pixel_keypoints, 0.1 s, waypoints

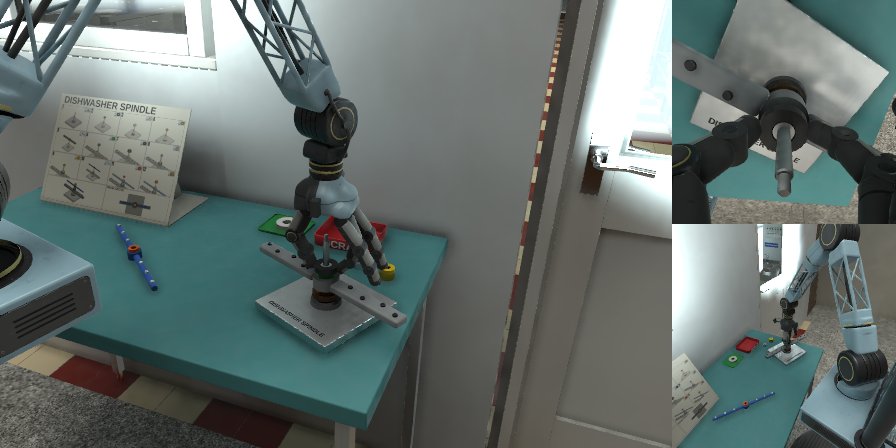R -18 70 1099, 0 90 45, 95 14 -27, 38, tips 0 -32 175, 30 101 174, 0 29 177, -30 103 173. Camera 669, 1 -89 -45

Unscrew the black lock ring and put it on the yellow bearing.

R489468498479559482499549516t500526491i500496502m500462484r500496503
